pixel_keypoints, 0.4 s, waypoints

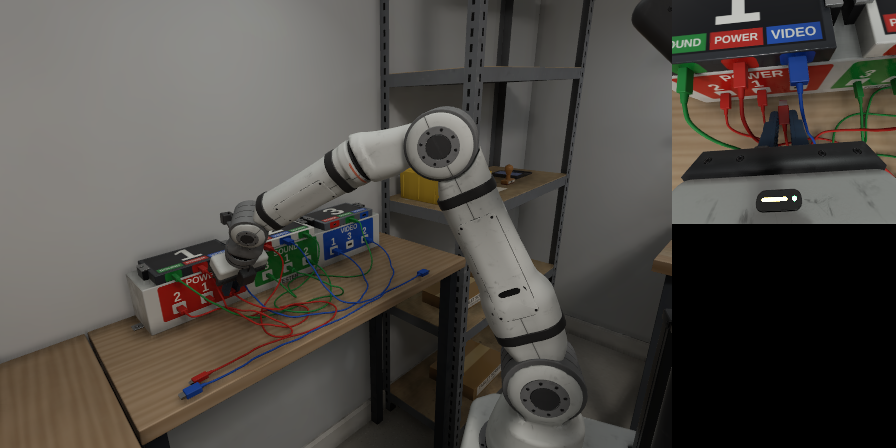R -235 144 894, -34 64 68, 75 -25 61, 15. Camera 481, -5 -95 -31

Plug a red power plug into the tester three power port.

R413554537398601538406596528
